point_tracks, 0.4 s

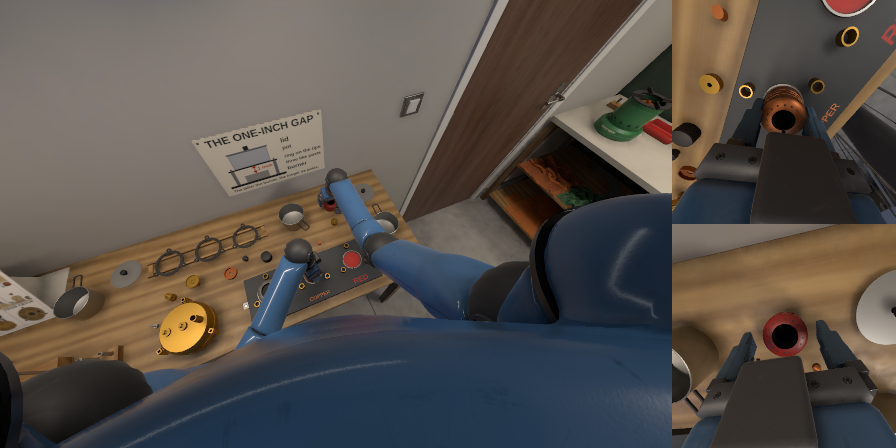R -24 -106 992, -12 22 97, 92 -33 19, 88. L -88 175 821, 7 44 90, 61 69 -39, 57. Base. Camera 859, 0 -49 -87
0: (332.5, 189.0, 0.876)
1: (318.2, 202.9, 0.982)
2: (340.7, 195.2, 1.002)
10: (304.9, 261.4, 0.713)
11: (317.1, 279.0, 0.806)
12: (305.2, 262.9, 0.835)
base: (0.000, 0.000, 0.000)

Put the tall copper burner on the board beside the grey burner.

0: (332.5, 192.0, 0.892)
1: (321.3, 204.2, 1.000)
2: (337.9, 198.6, 1.015)
10: (305.0, 261.7, 0.717)
11: (319.1, 281.8, 0.804)
12: (303.6, 260.9, 0.843)
